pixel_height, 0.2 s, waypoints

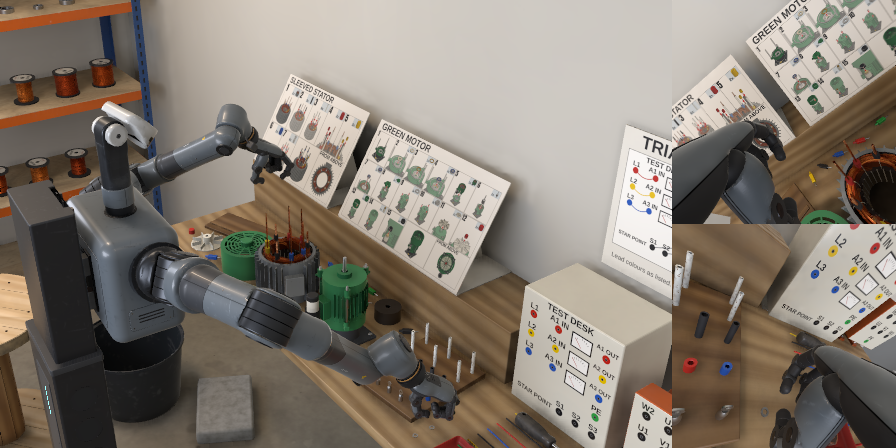R 218 1255 1414, -1 100 0, 100 1 8, 8, tips 17 29 108, 25 63 109, 6 44 75, -13 40 66. L -174 1003 2076, 0 100 0, -79 0 -62, 28, tips 17 -16 108, 27 -78 109, 6 -44 75, -13 -40 66. Base. Camera 1292, 0 48 88, 100 0 0

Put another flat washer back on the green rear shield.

R434422025500501500501t500501500i500500500m500500499r500500500 L270180289500500500501t500500500i500500500m500500500r500500500 B500500500
